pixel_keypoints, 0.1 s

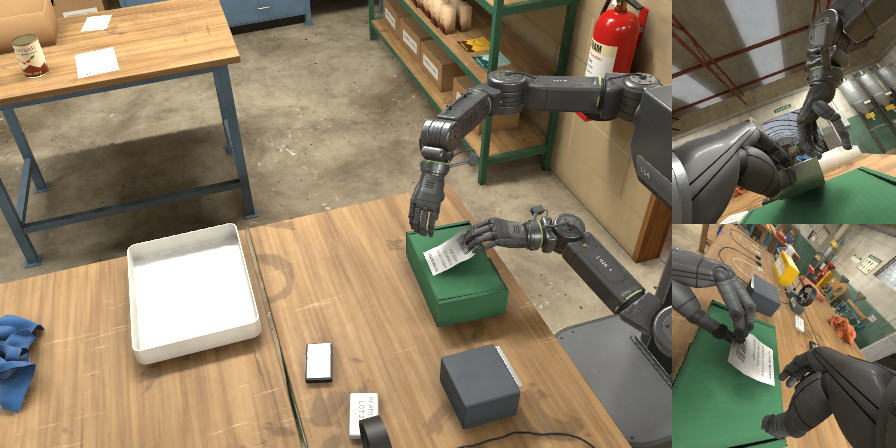R 217 0 1505, 7 74 66, -37 64 -67, 45, tips 12 10 105, 18 68 105, 3 68 106, -11 69 102, -23 70 92. L 293 33 1459, -79 35 51, 61 40 68, 0, tips 13 -34 103, 18 -43 105, 3 -46 105, -11 -43 101, -23 -44 92. Base. Camera 1915, -6 -76 -64

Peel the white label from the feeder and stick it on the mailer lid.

R600454482603500485595532481t500500500i500500500m500500500r500500500l500500500 L686504512638535511634529512t501495498i499504498m500502499l500500500 B500500500
